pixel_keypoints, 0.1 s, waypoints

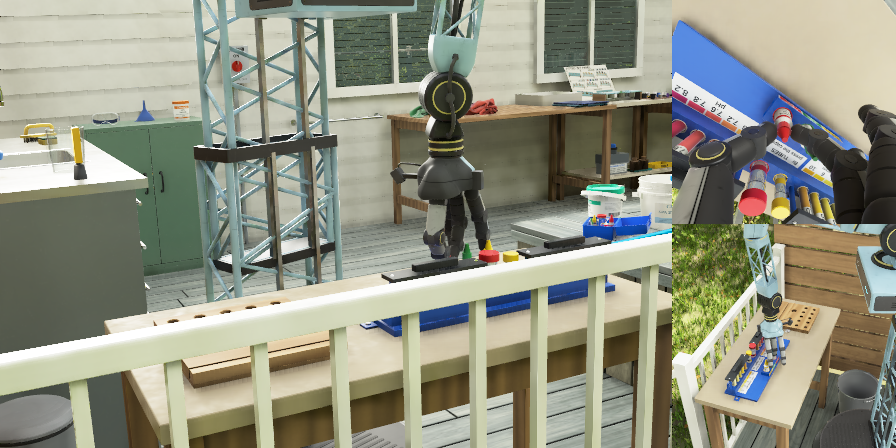R 197 53 1380, 6 97 25, 52 -24 82, 14, tips 0 -20 176, 30 95 176, 0 17 178, -30 95 176. Camera 432, -5 -98 -21

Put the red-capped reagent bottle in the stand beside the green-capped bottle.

R609430498604536493616524503t500490500i500517491m500510500r500517491
